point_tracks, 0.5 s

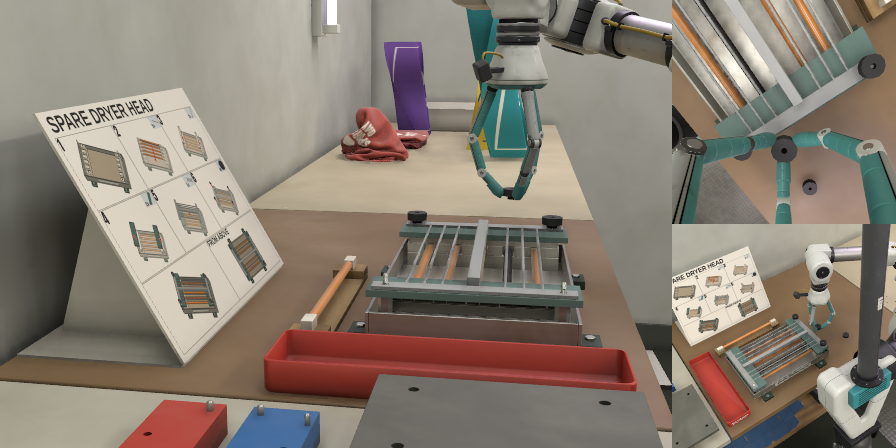R 251 -48 1277, 0 98 20, -26 -19 95, 21, tips 0 -16 199, 14 9 199, -16 9 199. Camera 325, 0 -98 -21
0: (514.3, 104.2, 1.253)
1: (517.7, 191.4, 1.258)
2: (504.8, 186.9, 1.296)
3: (0.000, -0.016, 0.199)
4: (0.014, 0.009, 0.199)
5: (-0.016, 0.009, 0.199)

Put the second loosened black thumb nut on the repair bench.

0: (500.0, 129.1, 1.389)
1: (493.2, 206.5, 1.404)
2: (501.8, 204.0, 1.424)
3: (0.000, -0.004, 0.195)
4: (-0.002, 0.001, 0.193)
5: (0.001, -0.001, 0.192)
